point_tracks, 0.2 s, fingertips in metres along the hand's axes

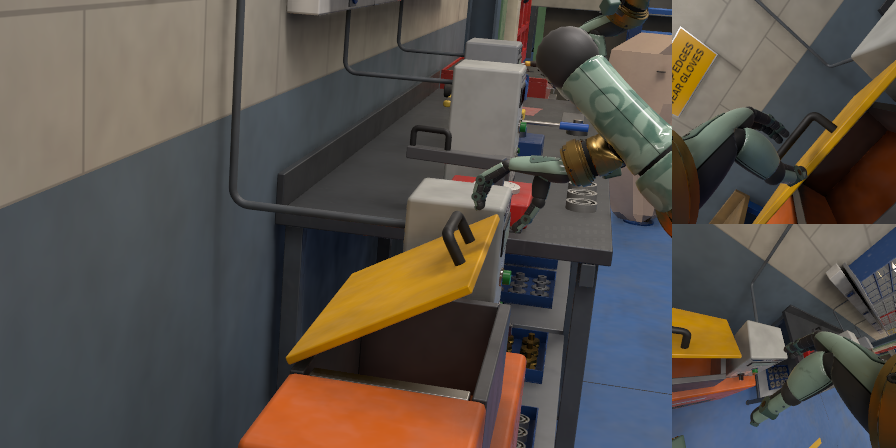R 361 -202 1558, -6 97 25, -52 -25 82, 81, tips 13 -10 103, 18 89 104, 3 90 105. L 229 -15 1484, -48 83 28, 82 54 -18, 46, tips 12 -10 104, 18 -68 105, 4 -69 105. Camera 1459, 7 -97 -25
0: (590.9, 2.3, 1.527)
1: (605.8, 90.5, 1.517)
2: (557.1, 80.8, 1.599)
3 thumb: (0.013, -0.010, 0.103)
4 index: (0.018, 0.089, 0.104)
5 middle: (0.003, 0.090, 0.105)
10: (545.1, 139.5, 1.450)
11: (519.0, 225.3, 1.478)
12: (478.9, 199.9, 1.490)
13 thumb: (0.012, -0.010, 0.104)
14 index: (0.018, -0.068, 0.105)
15 middle: (0.004, -0.069, 0.105)

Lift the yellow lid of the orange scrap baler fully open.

0: (591.2, 2.1, 1.527)
1: (606.0, 90.4, 1.516)
2: (557.2, 80.7, 1.598)
10: (547.6, 147.3, 1.452)
11: (517.2, 230.7, 1.481)
12: (482.1, 207.3, 1.491)
13 thumb: (0.012, -0.016, 0.104)
14 index: (0.018, -0.063, 0.105)
15 middle: (0.004, -0.065, 0.105)
